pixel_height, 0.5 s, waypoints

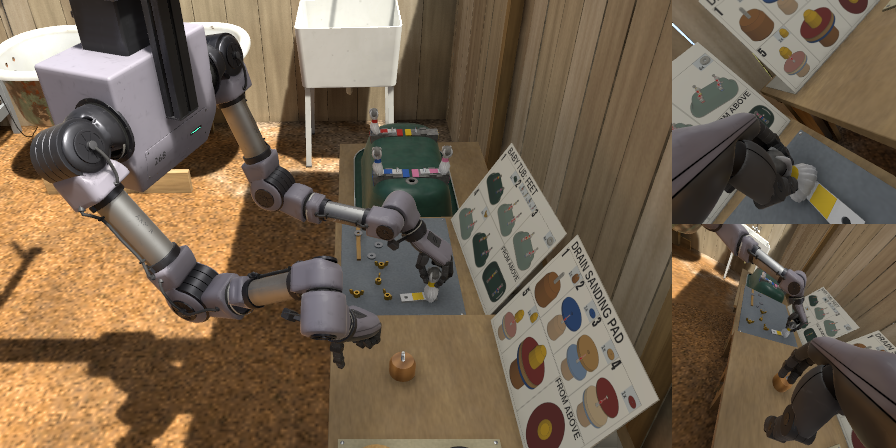R 4 899 780, 0 100 0, 53 0 85, 53, tips 15 13 124, 23 80 125, 5 80 125, -11 40 66, -27 38 60. L 223 1052 1140, 0 100 0, -94 0 33, 12, tips 15 -30 124, 21 -58 126, 5 -56 126, -11 -41 59, -27 -38 54. Base. Camera 1111, -2 60 80, 100 3 0

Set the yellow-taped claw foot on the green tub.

R349349212500500500499t500500500m500499500r500500500l500500499 L435256139500500500488t504463483i498521491m500519489r500498496l500498497
